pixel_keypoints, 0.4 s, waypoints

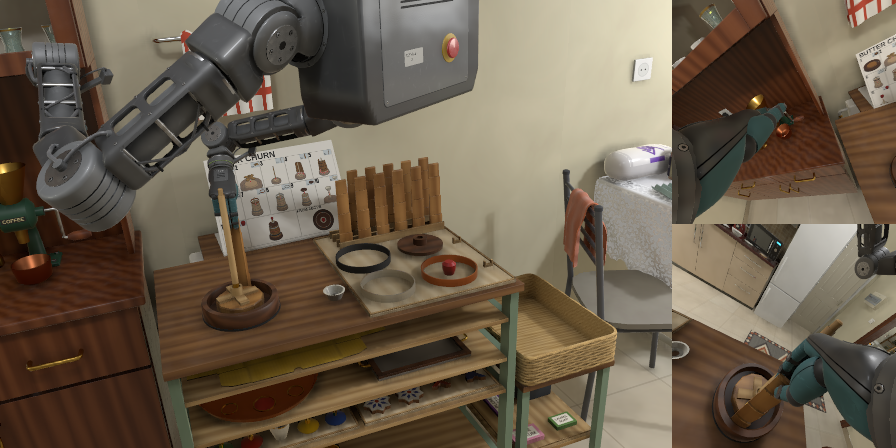R -257 -2 1462, 8 95 30, 10 29 -95, 3, tips 15 38 124, 23 57 125, 6 55 126, -10 43 56. L -529 -136 1200, 9 92 39, 62 26 -75, 28, tips 55 -104 74, 26 -143 97, 4 -150 106, -17 -142 101. Base. Camera 749, -8 -92 -38

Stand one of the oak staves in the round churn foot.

R390425500397494497397496502t500518493i498490496m499490496r500500500 L226312500t500500500i500500500m500497496r500497496 B500500500
